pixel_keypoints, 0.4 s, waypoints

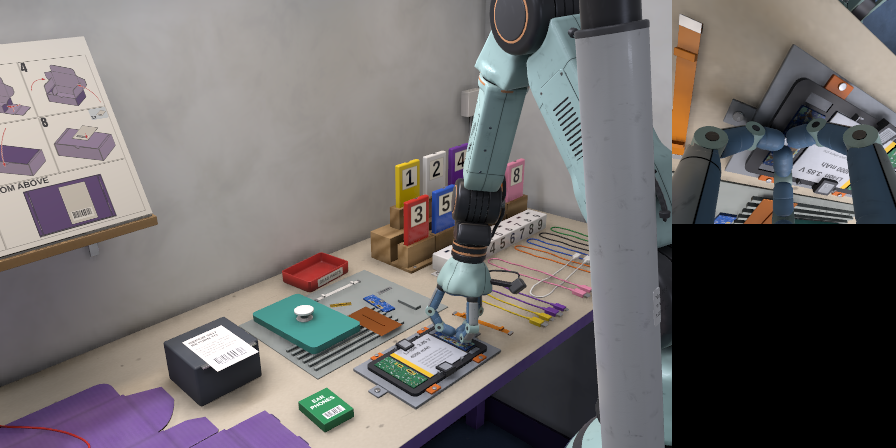R 218 203 1113, -8 96 26, -75 12 -65, 5, tips 0 -8 133, 11 5 133, -11 5 133. Base. Camera 1426, -5 -93 -37

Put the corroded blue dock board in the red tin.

R628559494624650495614656492t500515486i477489479m523490479 B500500500
